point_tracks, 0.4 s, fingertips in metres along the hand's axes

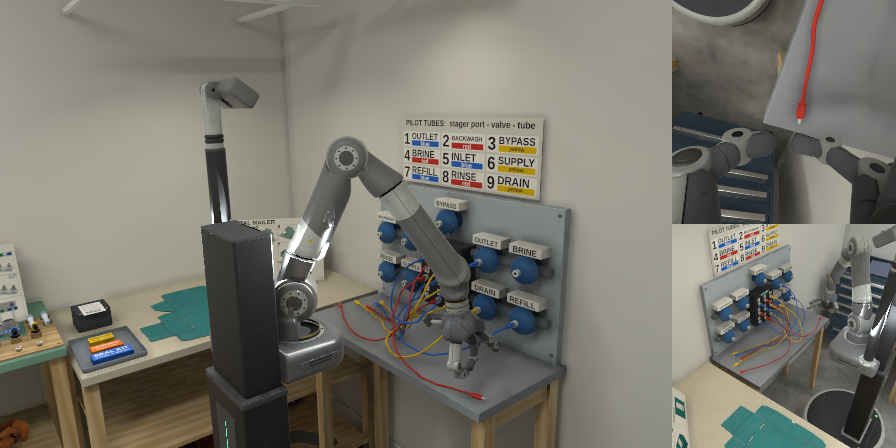R 348 390 1411, 19 97 18, 59 -26 76, 15, tips 0 -20 158, 30 125 157, 0 18 160, -30 124 157. Base. Camera 810, -4 -97 -23
0: (460.1, 328.4, 1.390)
1: (464.1, 373.7, 1.398)
2: (469.5, 367.5, 1.425)
3 thumb: (0.000, -0.020, 0.158)
4 index: (0.030, 0.125, 0.157)
5 middle: (0.000, 0.018, 0.160)
6 ring: (-0.030, 0.124, 0.157)
base: (0.000, 0.000, 0.000)

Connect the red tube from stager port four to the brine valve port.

0: (461.8, 333.9, 1.402)
1: (463.5, 378.7, 1.412)
2: (469.8, 372.8, 1.437)
3 thumb: (0.000, -0.021, 0.158)
5 middle: (0.000, 0.019, 0.160)
